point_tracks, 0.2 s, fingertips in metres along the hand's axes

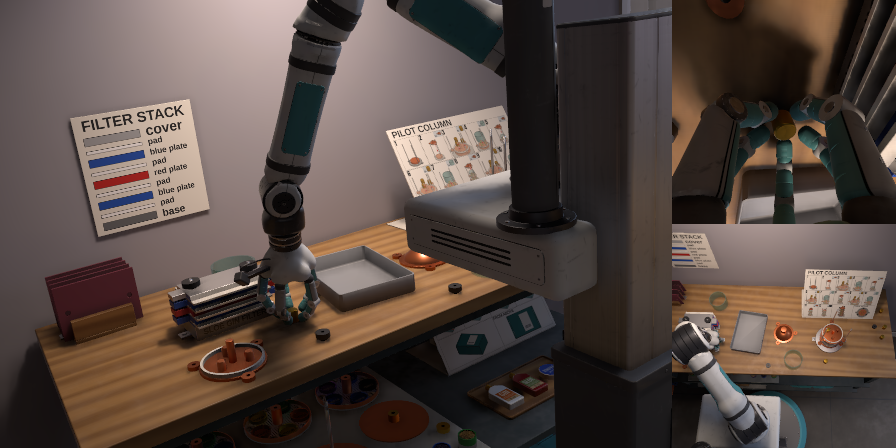R -85 167 1226, 5 87 48, 26 -48 84, 31, tips 0 -24 146, 22 -7 146, 14 19 147, -14 19 147, -22 -8 146. Base. Camera 515, -12 -95 -28
0: (286.0, 256.8, 1.168)
1: (286.9, 317.6, 1.205)
2: (295.4, 301.9, 1.248)
3 thumb: (0.000, -0.024, 0.146)
4 index: (0.022, -0.007, 0.146)
5 middle: (0.014, 0.019, 0.147)
6 ring: (-0.014, 0.019, 0.147)
7 little: (-0.022, -0.008, 0.146)
base: (0.000, 0.000, 0.000)

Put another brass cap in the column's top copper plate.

0: (285.9, 256.8, 1.168)
1: (287.5, 316.3, 1.208)
2: (294.6, 303.1, 1.244)
3 thumb: (0.000, -0.020, 0.146)
4 index: (0.018, -0.006, 0.146)
5 middle: (0.011, 0.015, 0.147)
6 ring: (-0.011, 0.015, 0.147)
7 little: (-0.018, -0.006, 0.146)
